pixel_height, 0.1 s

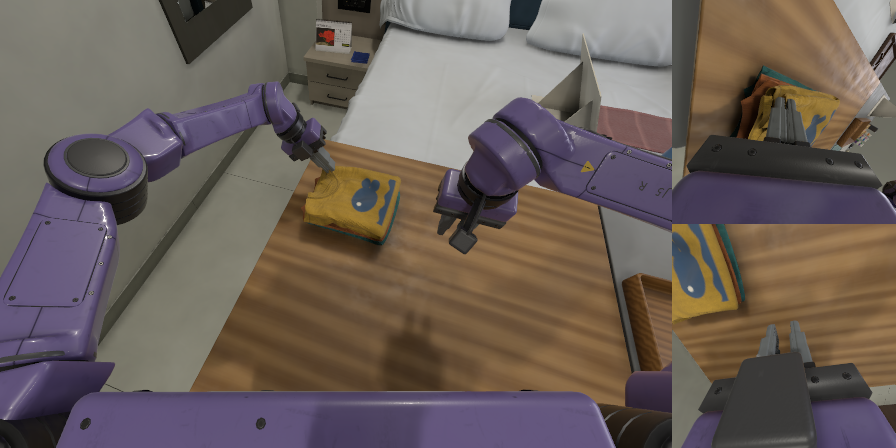R 199 417 261, 4 99 13, 95 0 -32, 20. L -18 530 517, 58 82 -3, 81 -58 -4, 3. Base. Head 0 57. Camera 608, 0 84 54, 100 0 0

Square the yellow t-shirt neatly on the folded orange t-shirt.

R451227191 L325163082500500493502 B500500500 E500500
